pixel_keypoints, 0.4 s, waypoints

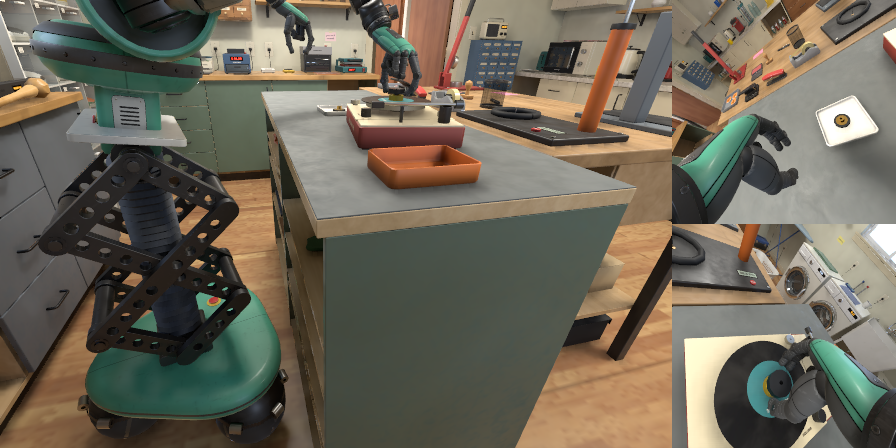R 154 -338 834, -1 88 48, 75 33 -57, 52, tips 15 13 124, 24 80 125, 7 80 125, -10 40 66, -21 39 60. L -123 -578 1107, -2 89 46, -88 20 -43, 35, tips 15 -22 124, 24 -72 125, 6 -72 125, -10 -40 66, -21 -39 60. Base. Camera 1057, 1 -88 -47

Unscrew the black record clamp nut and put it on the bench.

R565214501553294515566299483t500500500i500500500m500500500r500500499l500500500 L461175499453238498471239502t500500500i500500500m500500500r500501500l501500500 B500500500
